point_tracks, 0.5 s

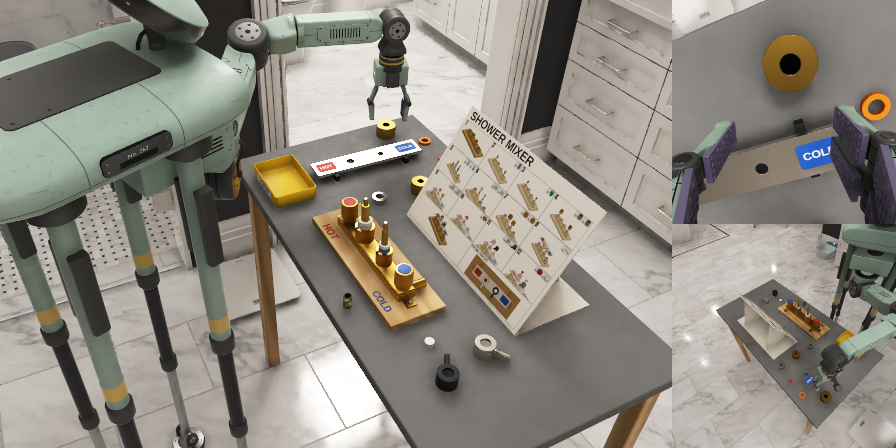R 139 -297 1798, -1 77 64, 100 -5 7, 74. Base. Camera 1022, 0 -77 -64
0: (389.6, 71.2, 1.722)
1: (369.5, 112.8, 1.795)
2: (404.3, 111.5, 1.802)
base: (0.000, 0.000, 0.000)

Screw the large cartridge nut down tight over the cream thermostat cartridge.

0: (387.8, 73.0, 1.774)
1: (370.1, 116.3, 1.835)
2: (400.5, 109.0, 1.866)
